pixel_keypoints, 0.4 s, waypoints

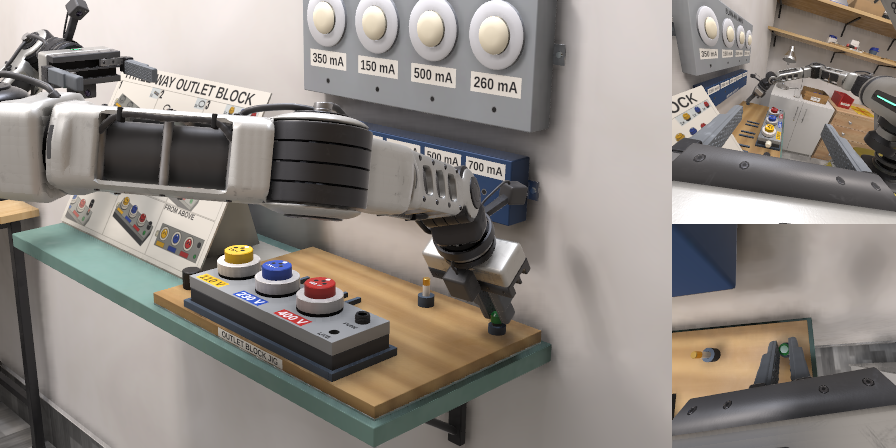R 199 106 1177, 38 65 66, 76 19 -62, 14. L -317 -208 1365, 69 28 -67, -73 20 -66, 110. Camera 506, 0 -95 -30

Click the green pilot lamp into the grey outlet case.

R629487488647580487666587490 L237261500238289500317275500
